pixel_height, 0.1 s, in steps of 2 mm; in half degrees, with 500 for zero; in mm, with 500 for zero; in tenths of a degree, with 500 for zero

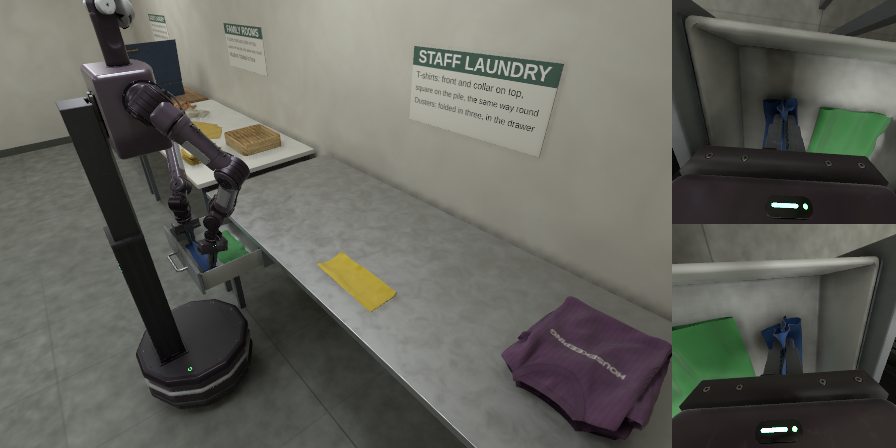R -559 992 1265, -20 97 -15, -77 -25 -59, 5. L -702 992 1447, 4 100 3, 79 -5 61, 6. Base. Camera 1693, -2 54 84, 100 4 0

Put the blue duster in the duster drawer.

R211265350507500491501 L192241350498500502501 B500500500
